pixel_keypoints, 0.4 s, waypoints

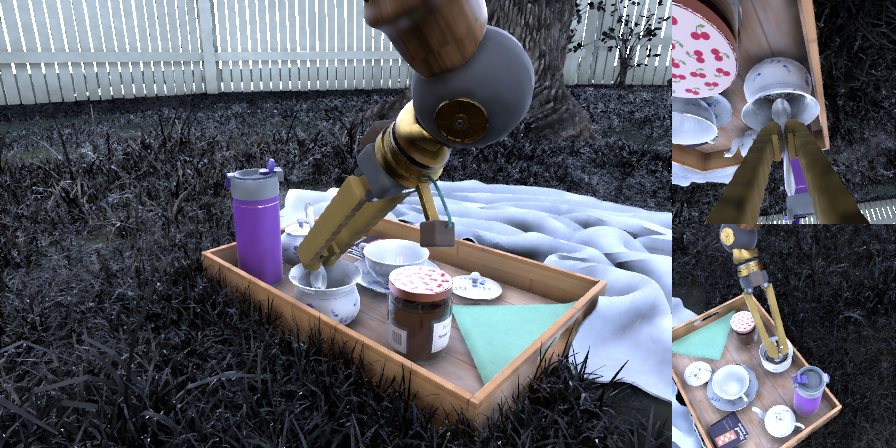R -21 36 631, -41 46 79, -82 19 -53, 3. Camera 353, -1 -94 -33

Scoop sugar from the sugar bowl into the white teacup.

R520499514491562508480567512
